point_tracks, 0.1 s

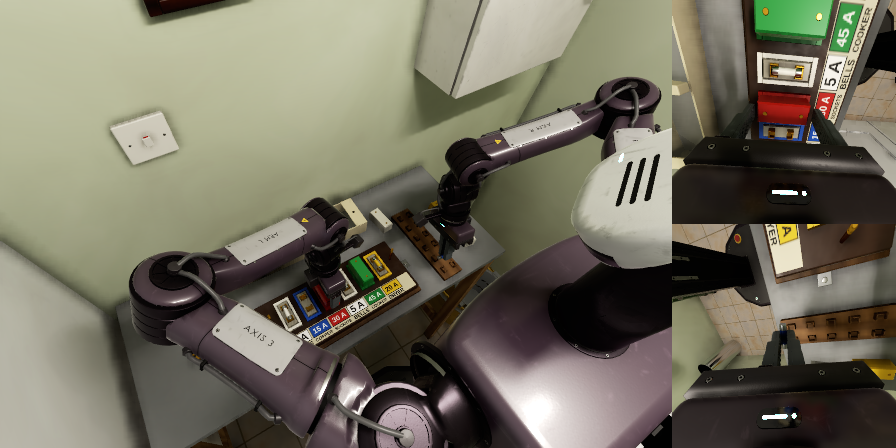R 280 74 896, 7 73 68, -38 -60 70, 9. L -28 160 871, -2 57 82, 51 71 -48, 82. Base. Camera 1734, 2 -57 -82
0: (451.5, 216.9, 0.815)
1: (447.8, 255.6, 0.886)
2: (441.1, 248.1, 0.906)
10: (323.6, 264.7, 0.773)
11: (334.4, 304.3, 0.847)
12: (314.0, 271.3, 0.896)
base: (0.000, 0.000, 0.000)

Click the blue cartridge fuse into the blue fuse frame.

0: (437.5, 220.0, 0.808)
1: (431.8, 258.3, 0.881)
2: (428.4, 252.7, 0.895)
10: (320.8, 259.4, 0.749)
11: (332.2, 300.7, 0.823)
12: (311.4, 267.1, 0.872)
